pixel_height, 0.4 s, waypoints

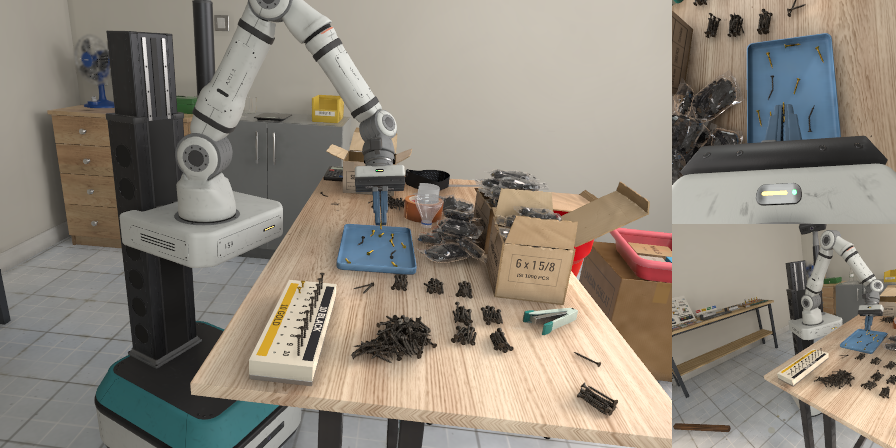R 113 348 1043, 3 81 -58, -100 8 6, 2. Base. Camera 412, 1 33 94, 100 -4 0

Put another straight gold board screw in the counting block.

R356224089543527479498 B500500500
